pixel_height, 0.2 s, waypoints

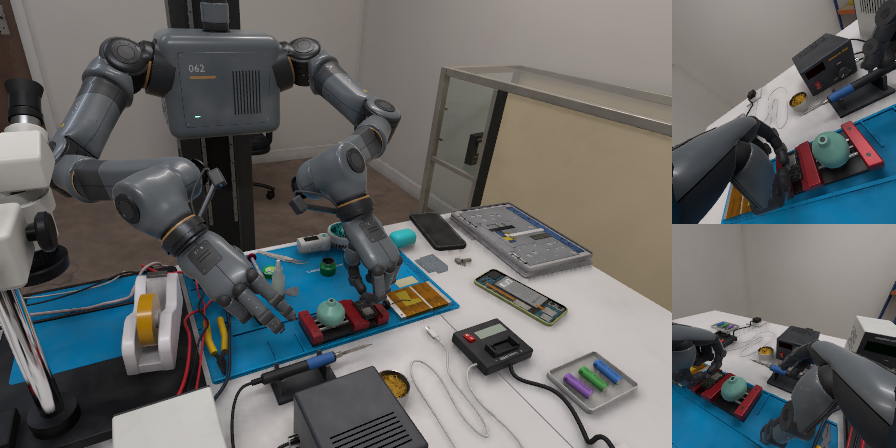R -78 405 486, 51 83 23, 53 -9 -84, 78, tips 16 -1 123, 28 94 125, 6 94 125, -13 40 67. L 76 450 563, 0 100 0, -64 0 77, 0, tips 17 -35 108, 25 -53 109, 6 -45 65, -13 -42 58. Camera 492, 3 48 87, 100 -6 0

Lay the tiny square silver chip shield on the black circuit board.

R267301088500500500499t500500500i500500500r500500499 L365298038499508500501t501497498i500504498m500501501r500500500
